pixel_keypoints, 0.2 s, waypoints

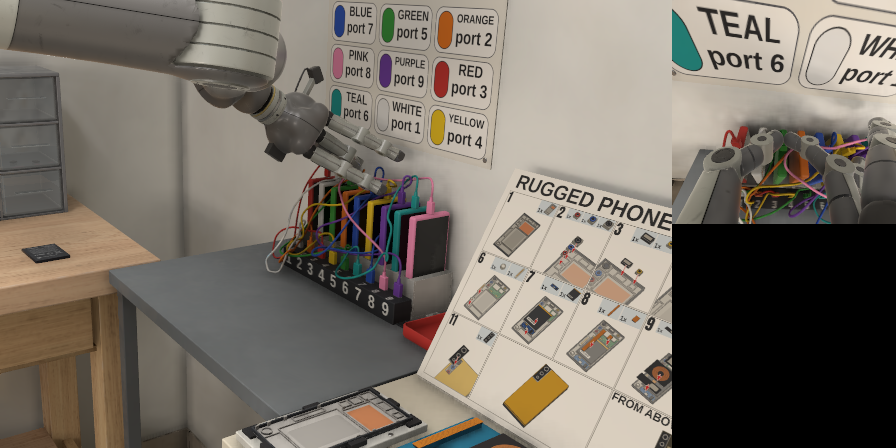R 20 -104 1304, 67 44 60, 58 18 -79, 0, tips 0 -13 175, 30 112 167, 0 10 176, -30 107 171. Base. Camera 473, 4 -96 -29

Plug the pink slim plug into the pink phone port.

R462361501506414501513416501t500502499i500498501m500497499r500505496 B500500500
